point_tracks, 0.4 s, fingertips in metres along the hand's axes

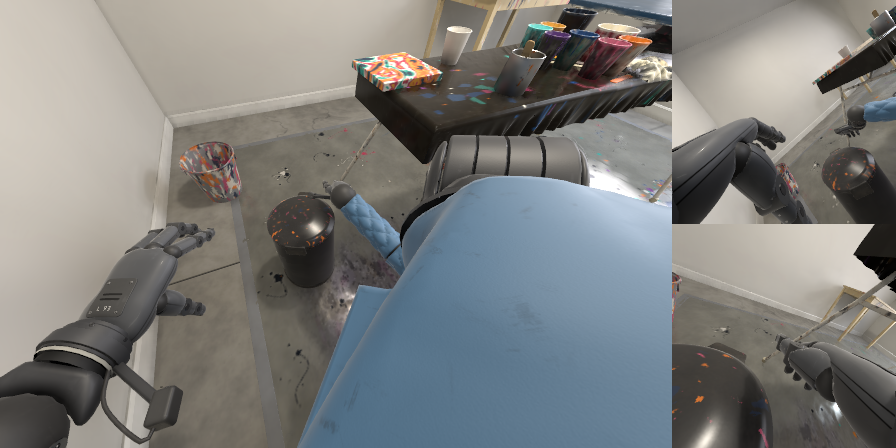R -9 -81 837, -18 45 87, 21 -85 48, 0, tips 67 95 79, 27 81 105, 6 85 111, -16 79 105. L -214 73 350, 2 10 99, 3 99 -11, 96, tips 17 13 122, 29 -106 123, 6 -107 125, -18 -107 121. Camera 1007, 0 -61 -79
0: (338.8, 181.7, 0.732)
1: (332.0, 203.5, 0.832)
2: (333.1, 199.2, 0.842)
3 thumb: (0.067, 0.095, 0.079)
4 index: (0.027, 0.081, 0.105)
5 middle: (0.006, 0.085, 0.111)
6 ring: (-0.016, 0.079, 0.105)
10: (125.2, 281.5, 0.231)
11: (196.8, 307.9, 0.344)
12: (199.2, 232.6, 0.356)
13 thumb: (0.017, 0.013, 0.122)
14 index: (0.029, -0.106, 0.123)
15 middle: (0.006, -0.107, 0.125)
16 ring: (-0.018, -0.107, 0.121)

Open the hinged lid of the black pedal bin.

0: (338.8, 184.4, 0.741)
1: (331.8, 205.4, 0.842)
2: (332.9, 201.1, 0.851)
3 thumb: (0.066, 0.095, 0.079)
4 index: (0.028, 0.081, 0.105)
10: (134.8, 286.8, 0.240)
11: (200.9, 310.9, 0.353)
12: (203.4, 237.3, 0.365)
